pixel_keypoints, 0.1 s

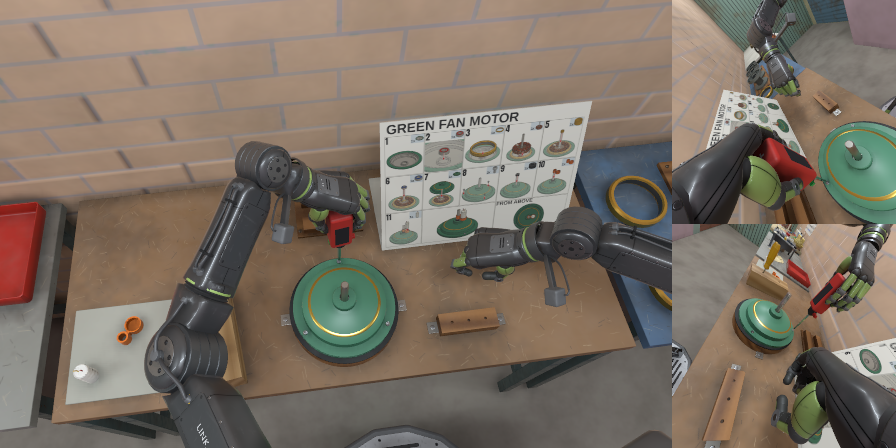R 266 97 943, 0 47 88, -97 -20 11, 7, tips 18 31 106, 18 63 108, 7 43 74, -9 40 66, -21 39 60. L 4 -1 900, 2 42 91, -99 11 -2, 35, tips 22 -23 124, 23 -74 125, 3 -71 125, -12 -88 122, -28 -87 109. Base. Camera 1799, 0 -46 -89

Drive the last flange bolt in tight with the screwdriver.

R655535500646578499629573500t500500500i500501500m500500500r500500499l499500500 L500451502490500502512497502t502459482i498529490m501514495r500500500l500500500 B500500500
